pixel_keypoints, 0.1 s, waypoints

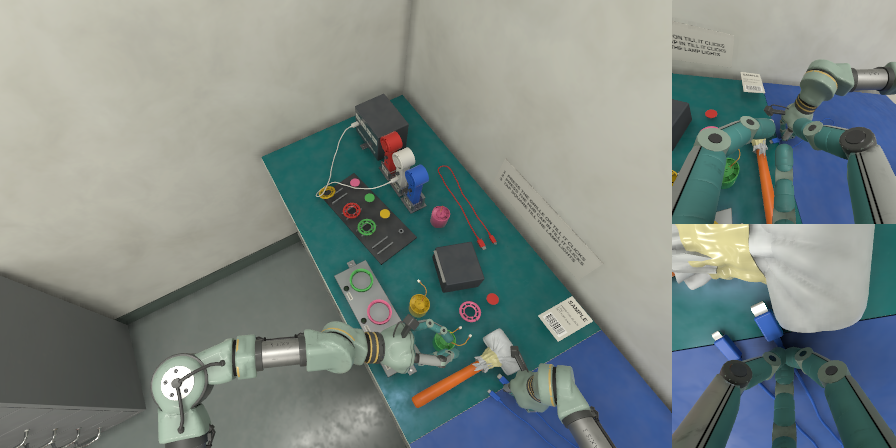R 468 438 972, 8 46 88, 97 17 -18, 0, tips 0 -5 149, 5 5 149, -6 4 148. L 230 256 775, 97 9 24, 22 20 -95, 20, tips 0 18 147, 15 -9 146, -16 -9 146. Base. Camera 1116, -8 -46 -88

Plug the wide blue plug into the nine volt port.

R705759488680760490691764489t500513493i486490491m514491491 L556682501615692496604675504t500500500i500500500m500500500 B500499500
